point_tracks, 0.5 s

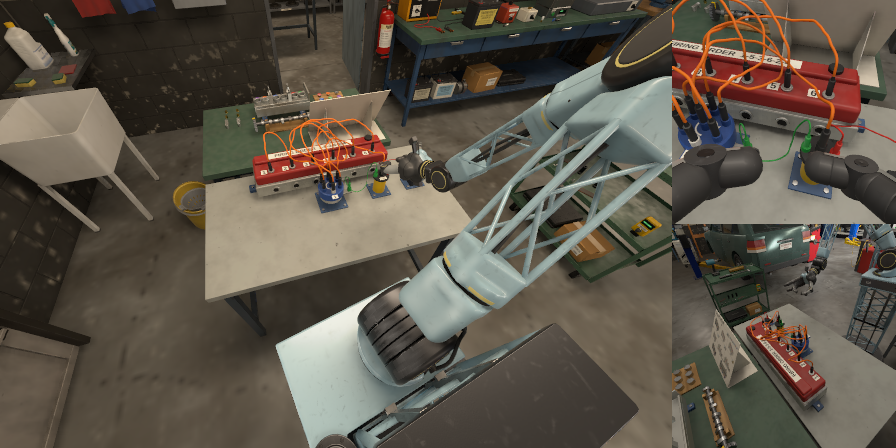R 212 -234 981, -41 -34 85, 88 -38 28, 29, tips 0 -27 158, 30 123 159, 0 25 160, -30 125 157. Base. Camera 978, 0 -59 -81
0: (412.4, 165.6, 0.880)
1: (386.0, 162.7, 0.975)
2: (396.6, 158.7, 0.988)
3: (0.000, -0.027, 0.158)
4: (0.030, 0.123, 0.159)
5: (0.000, 0.025, 0.160)
6: (-0.030, 0.125, 0.157)
base: (0.000, 0.000, 0.000)

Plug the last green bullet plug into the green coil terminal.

done
